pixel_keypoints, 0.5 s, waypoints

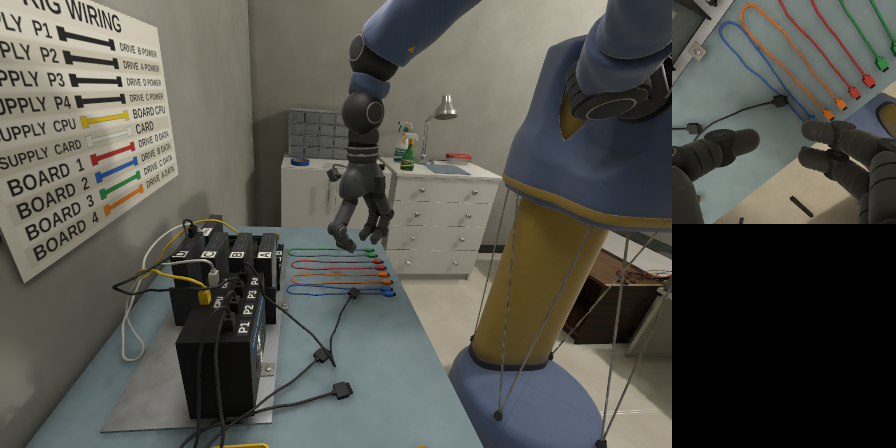R 55 43 640, 2 93 37, 67 -29 68, 39, tips 0 -36 161, 15 26 160, -15 26 160. Base. Camera 1231, 7 -91 -41

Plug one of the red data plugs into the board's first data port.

R548465599541544601545530598t500507496i500496499m500496499 B500500500
